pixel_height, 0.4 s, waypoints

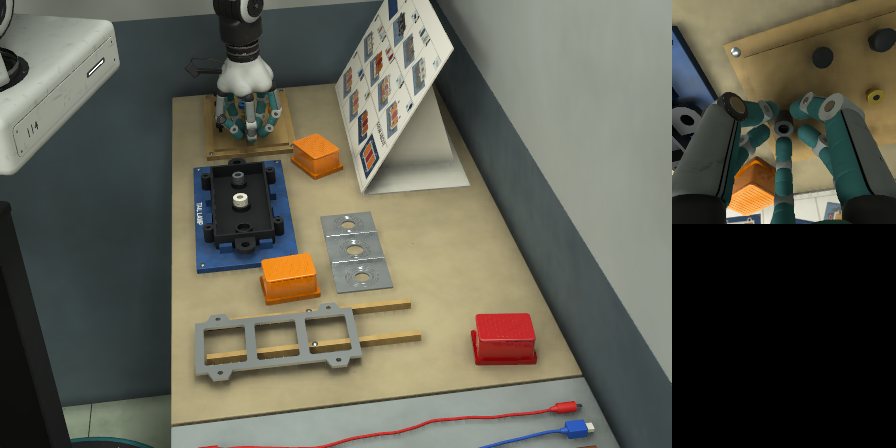R -185 860 1573, 0 100 0, 88 0 48, 30, tips 0 -23 146, 22 -7 146, 13 19 147, -14 18 147, -22 -7 147. Base. Camera 901, -2 57 82, 100 3 0

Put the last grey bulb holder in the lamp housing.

R249128040500500500485t500507500i492503500m495493500r505494500l507503500 B500500500
